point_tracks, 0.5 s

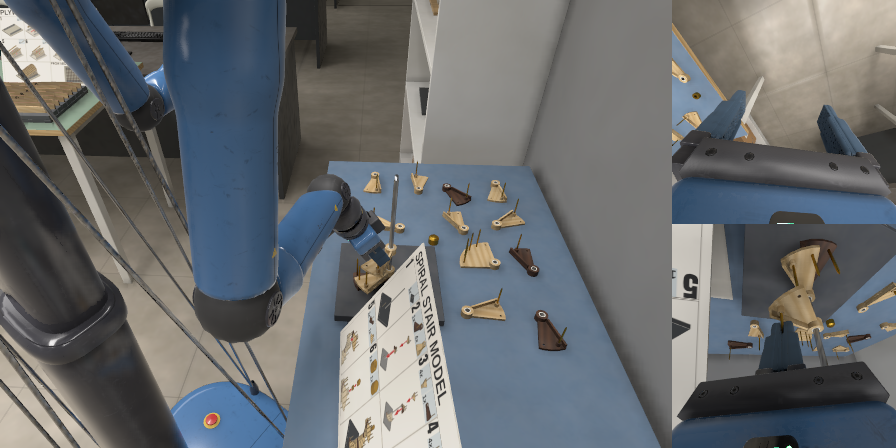R 93 69 953, 48 54 70, -39 -58 71, 3. L -289 -295 1223, 2 77 64, -81 -36 46, 94. Base. Camera 1544, -2 -77 -64
0: (353.7, 225.7, 0.869)
1: (382.1, 259.6, 0.945)
2: (377.0, 252.8, 0.961)
10: (219.2, 68.7, 1.147)
11: (212.5, 107.6, 1.250)
12: (242.3, 118.3, 1.197)
base: (0.000, 0.000, 0.000)

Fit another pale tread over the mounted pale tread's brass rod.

0: (353.5, 241.6, 0.896)
1: (380.9, 273.2, 0.972)
2: (376.6, 267.1, 0.987)
